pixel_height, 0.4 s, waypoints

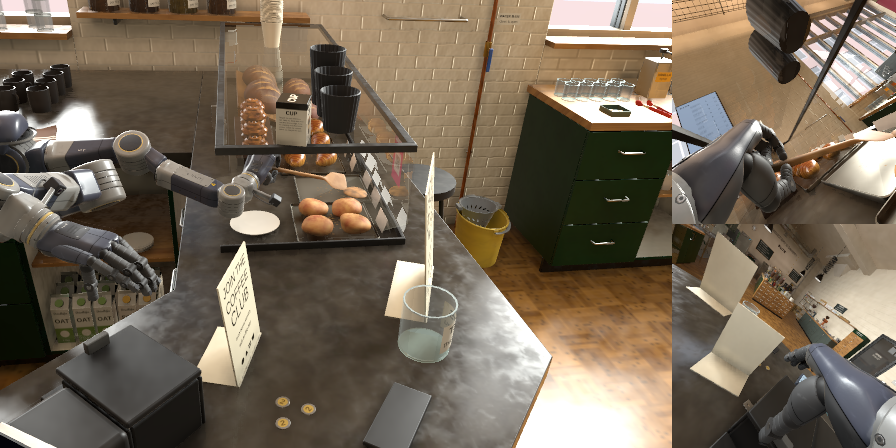R -317 549 744, 37 93 -5, 92 -38 -14, 96, tips 15 -12 123, 21 106 124, 4 106 125, -13 107 122, -28 104 102. L -136 655 1491, 28 48 83, -20 88 -44, 1, tips 18 -34 108, 19 -55 110, 7 -45 63, -10 -43 56, -22 -42 50. Camera 750, 3 49 87, 100 -5 0

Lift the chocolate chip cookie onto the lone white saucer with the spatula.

R121287201500500500500 L272170085483500497499t503481486i502515490m500500500r500500500l500500500
